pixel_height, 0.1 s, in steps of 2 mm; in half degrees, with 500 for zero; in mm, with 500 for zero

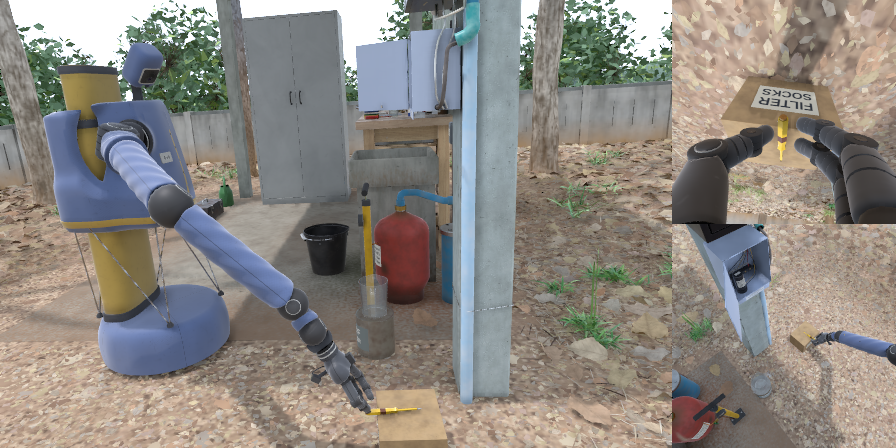R 27 853 1161, 50 86 -4, -1 5 100, 27, tips 0 -25 176, 15 25 178, -15 25 177. Camera 1055, -2 27 96, 100 7 0

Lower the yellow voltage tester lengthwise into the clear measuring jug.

R367406093499499501503t500498501i500501500m500501500
